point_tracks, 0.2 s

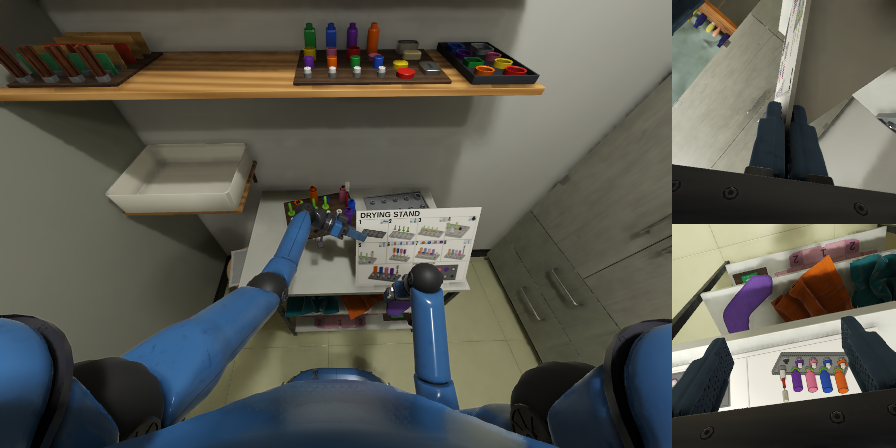R 218 245 740, 0 51 86, -100 0 0, 94. L 97 46 826, 91 37 18, -3 -37 93, 8. Base. Head 0 52. Camera 1673, 0 -62 -79
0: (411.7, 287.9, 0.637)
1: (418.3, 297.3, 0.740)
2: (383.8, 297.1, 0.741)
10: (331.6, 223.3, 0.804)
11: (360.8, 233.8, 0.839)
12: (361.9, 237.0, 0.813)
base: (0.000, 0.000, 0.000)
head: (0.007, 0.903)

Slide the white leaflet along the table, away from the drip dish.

0: (411.8, 287.9, 0.637)
1: (418.3, 297.3, 0.740)
2: (383.8, 297.1, 0.740)
10: (341.6, 225.6, 0.798)
11: (370.9, 236.4, 0.829)
12: (371.9, 238.8, 0.810)
